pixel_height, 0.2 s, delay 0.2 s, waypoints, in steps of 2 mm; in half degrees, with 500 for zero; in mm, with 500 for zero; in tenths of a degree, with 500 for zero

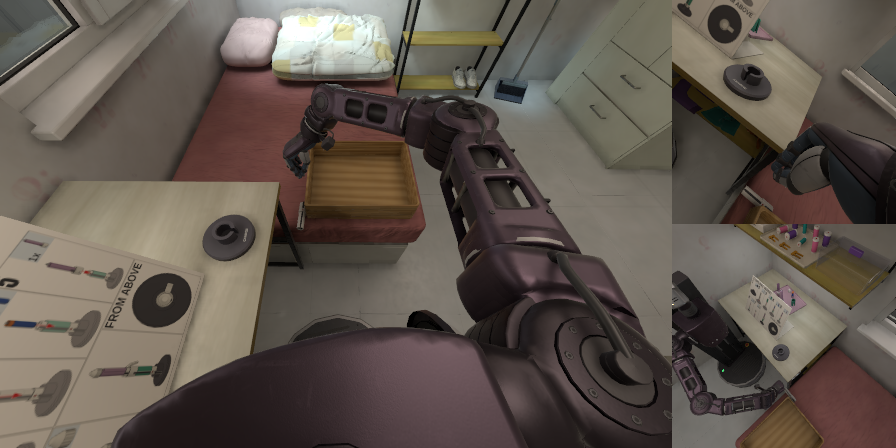R -96 460 422, 8 99 -10, -100 8 -1, 0, tips 12 37 103, 18 43 106, 3 41 105, -10 42 102, -23 44 92. Base. Camera 1285, 0 87 50, 100 0 0

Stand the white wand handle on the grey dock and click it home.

R302182392500501501500t499501499i499497499m500500500r500501500l500501500 B500500500
